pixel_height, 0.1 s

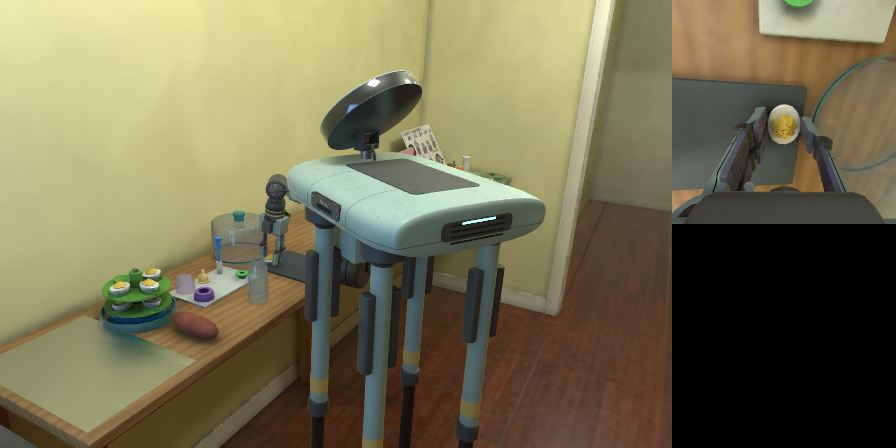R -200 719 1730, -10 99 6, -87 -12 47, 40. Base. Camera 755, 1 33 94, 100 -3 0

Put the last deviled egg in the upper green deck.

R270252048500500500497 B500500500
